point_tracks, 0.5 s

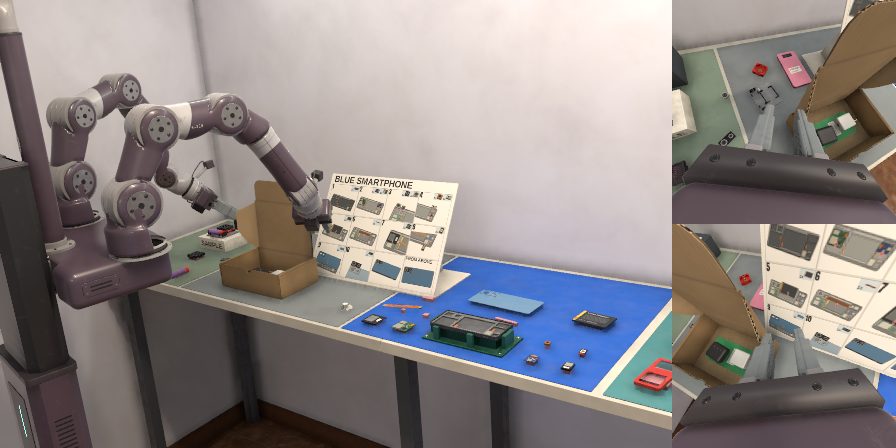R -42 8 1931, 18 39 90, 98 -4 -18, 30. L -305 -33 2136, 78 48 40, 32 23 -92, 29. Base. Camera 716, -10 -96 -28
0: (309.6, 207.3, 1.823)
1: (310.1, 226.3, 1.935)
2: (328.3, 225.5, 1.927)
10: (196.4, 191.6, 2.088)
11: (233.1, 213.6, 2.113)
12: (229.9, 209.9, 2.159)
base: (0.000, 0.000, 0.000)

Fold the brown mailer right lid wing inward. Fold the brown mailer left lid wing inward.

0: (315.6, 206.1, 1.832)
1: (303.3, 226.7, 1.938)
2: (325.9, 224.0, 1.945)
10: (201.6, 189.2, 2.116)
11: (234.5, 214.9, 2.100)
12: (238.2, 209.0, 2.163)
